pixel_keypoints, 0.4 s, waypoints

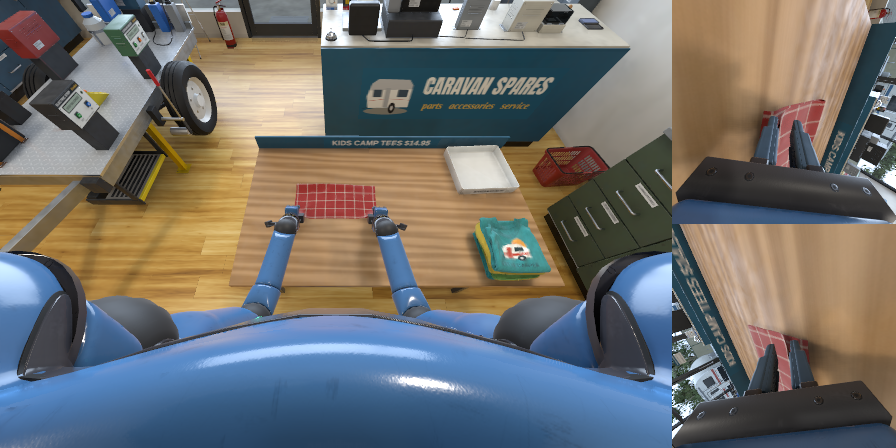R 172 -51 979, -1 -34 94, -4 94 34, 20. L -173 -57 984, 0 -34 94, 4 -94 -34, 20. Base. Head 0 62. Camera 873, 0 -47 -88

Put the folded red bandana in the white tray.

R544505469539483473539496473 L454501474459481477459493477 B500500500
